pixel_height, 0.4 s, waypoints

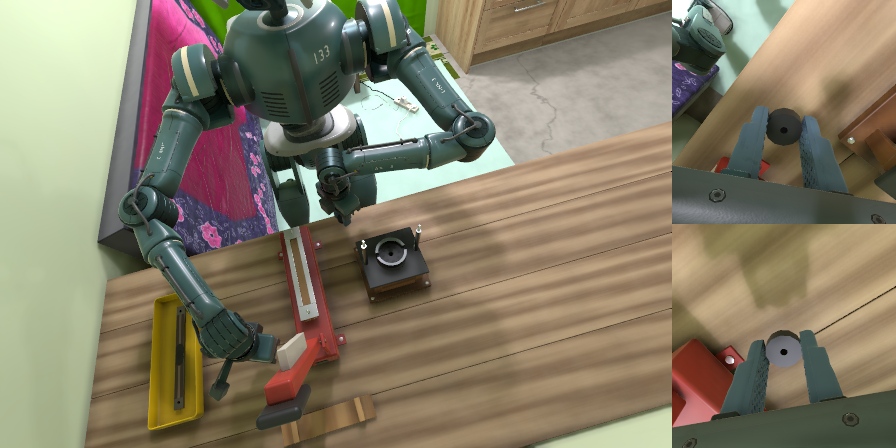R -261 747 123, -1 100 -1, -99 -1 12, 27. L -82 744 464, 0 100 0, 66 0 -75, 26. Base. Camera 803, -11 85 51, 99 13 0

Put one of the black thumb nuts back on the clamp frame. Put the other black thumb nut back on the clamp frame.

R274331122500500500495 L317212123500419500495 B500500500
